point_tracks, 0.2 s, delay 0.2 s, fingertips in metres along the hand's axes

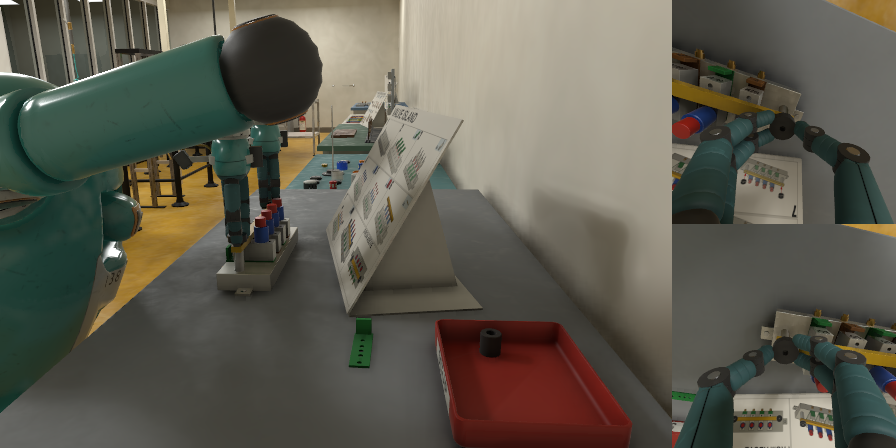R -154 13 809, 2 96 28, -13 -27 95, 19, tips 0 -19 145, 12 17 147, -12 18 147. L -133 -51 1037, 2 96 26, -18 -26 95, 19, tips 0 19 145, 12 -18 146, -12 -17 147. Base. Camera 317, -2 -96 -27
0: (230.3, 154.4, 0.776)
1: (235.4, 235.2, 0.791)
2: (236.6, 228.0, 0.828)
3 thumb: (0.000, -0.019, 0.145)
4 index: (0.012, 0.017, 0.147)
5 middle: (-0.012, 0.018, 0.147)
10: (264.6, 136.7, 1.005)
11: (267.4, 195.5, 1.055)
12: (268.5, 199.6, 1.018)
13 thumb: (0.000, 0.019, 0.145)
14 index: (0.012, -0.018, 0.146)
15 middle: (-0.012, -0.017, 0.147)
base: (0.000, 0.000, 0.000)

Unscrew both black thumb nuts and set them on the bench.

0: (231.6, 153.6, 0.777)
1: (243.4, 231.6, 0.804)
2: (230.7, 229.8, 0.815)
3 thumb: (0.000, -0.004, 0.138)
4 index: (0.012, 0.005, 0.142)
5 middle: (-0.012, 0.005, 0.142)
10: (263.7, 136.7, 1.004)
11: (261.9, 197.2, 1.041)
12: (272.4, 198.0, 1.031)
13 thumb: (0.000, 0.004, 0.138)
14 index: (0.012, -0.007, 0.142)
15 middle: (-0.012, -0.005, 0.142)
